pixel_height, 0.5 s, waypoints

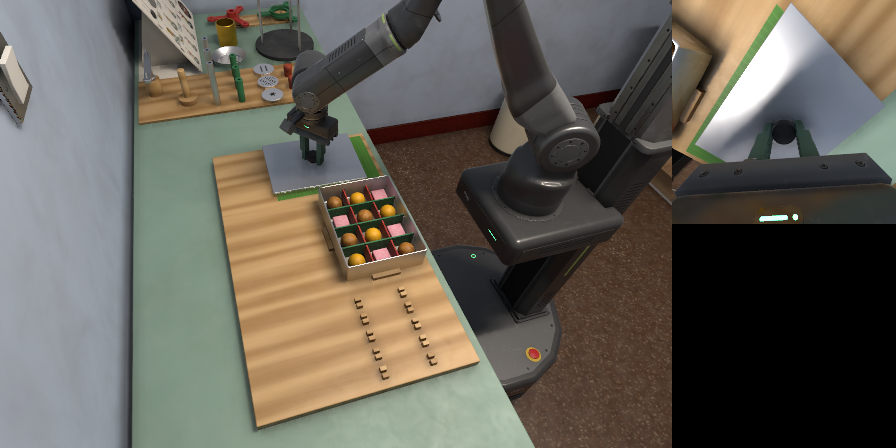R -34 702 797, 0 100 0, -87 0 49, 31. Base. Camera 749, 2 77 64, 100 -3 0

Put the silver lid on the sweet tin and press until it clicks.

R321144117500533500470 B500500500
